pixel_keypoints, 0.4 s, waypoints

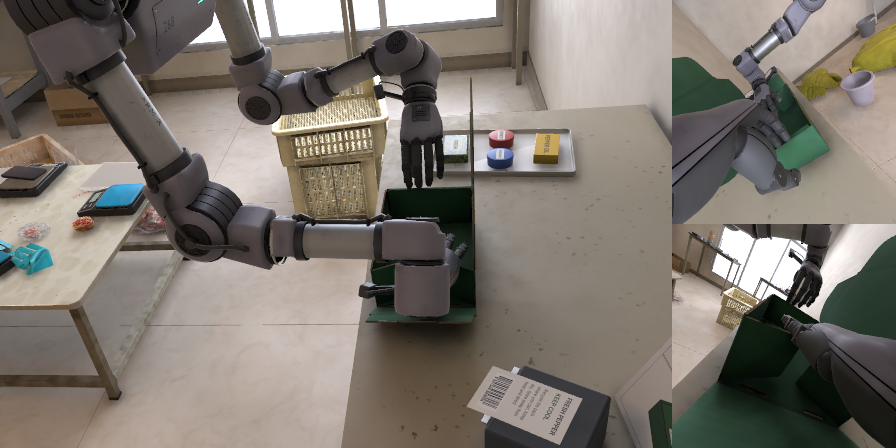R 144 111 1094, 10 56 82, 22 -81 53, 28, tips 57 104 74, 30 140 101, 5 153 102, -20 145 97, -44 123 85. L 149 -90 1248, 10 92 38, 15 -39 91, 42, tips 15 -18 124, 23 -75 124, 5 -75 125, -13 -76 122, -34 -76 109. Base. Camera 1512, -13 -83 -54

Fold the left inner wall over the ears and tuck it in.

R581537435577621439582578443t499500500i501503497m500500500r500500500l500499502 L573343504577425507576443504t499500500i500499501m500499500r500500500l500500500 B500500500
